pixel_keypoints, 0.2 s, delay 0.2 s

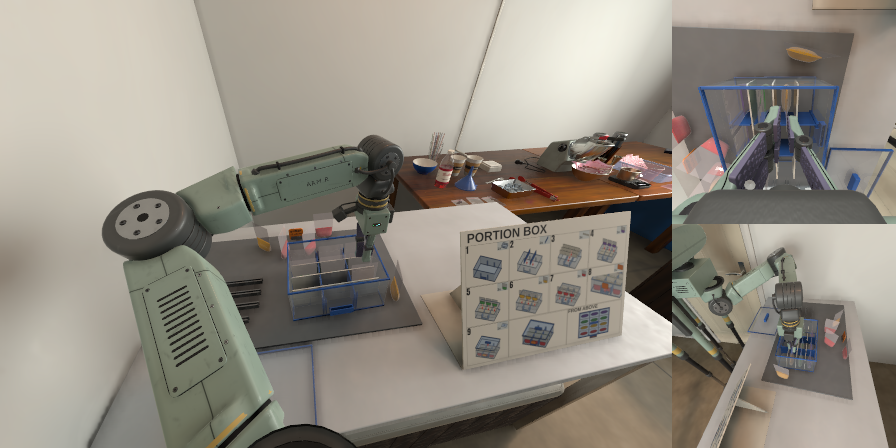R 74 73 563, -2 80 60, 17 59 -79, 8. Base. Camera 542, 0 -80 -60

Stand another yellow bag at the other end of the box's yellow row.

R502458533501510537501526520 B500500500
